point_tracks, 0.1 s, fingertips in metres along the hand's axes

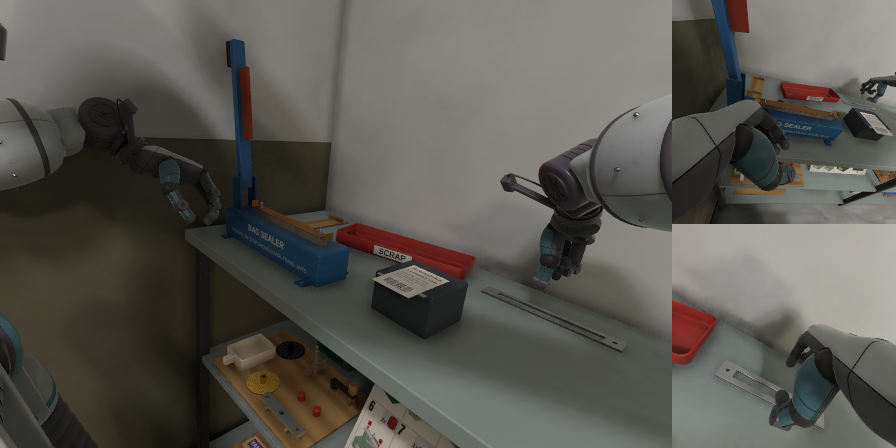R 404 113 708, -11 94 33, 75 -14 64, 28, tips 24 25 133, 25 92 136, 9 55 93. L -277 -22 764, 46 86 -23, -57 8 -82, 30, tips 21 -33 153, 30 -83 155, 6 -83 155. Base. Camera 334, 10 -95 -29
0: (569.3, 223.2, 0.668)
1: (544.1, 286.0, 0.693)
2: (553.9, 279.8, 0.723)
3 thumb: (0.024, 0.025, 0.133)
4 index: (0.025, 0.092, 0.136)
5 middle: (0.009, 0.055, 0.093)
10: (177.8, 163.9, 0.792)
11: (187.9, 213.1, 0.743)
12: (209.1, 211.8, 0.784)
13 thumb: (0.021, -0.033, 0.153)
14 index: (0.030, -0.083, 0.155)
15 middle: (0.006, -0.083, 0.155)
base: (0.000, 0.000, 0.000)

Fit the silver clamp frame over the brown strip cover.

0: (561.6, 242.3, 0.680)
1: (538.2, 303.6, 0.704)
2: (548.1, 296.6, 0.735)
10: (177.8, 163.8, 0.792)
11: (187.8, 212.9, 0.743)
12: (209.3, 211.6, 0.785)
13 thumb: (0.022, -0.033, 0.153)
